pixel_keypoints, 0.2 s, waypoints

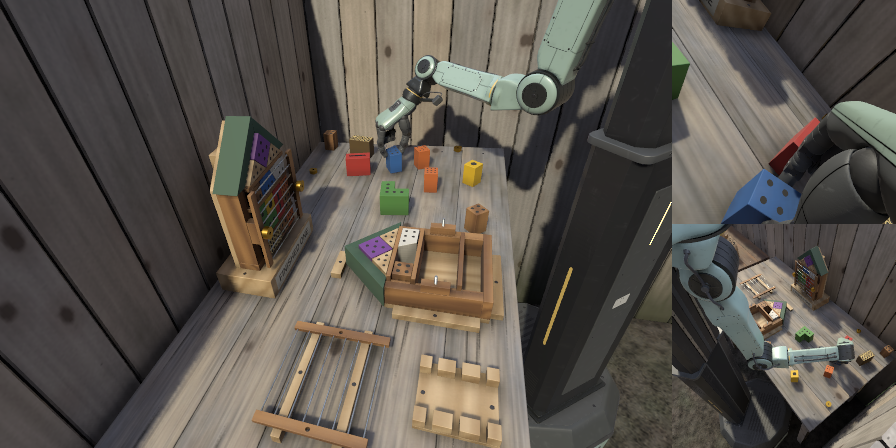R 184 -237 1244, 10 80 59, -98 18 -8, 18, tips 20 29 148, 21 81 150, 8 52 79, -13 49 71. Base. Camera 637, -10 -80 -59

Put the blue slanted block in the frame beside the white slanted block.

R554327479558381480551383481t503526493i504476492m500501497r500501497 B500500500
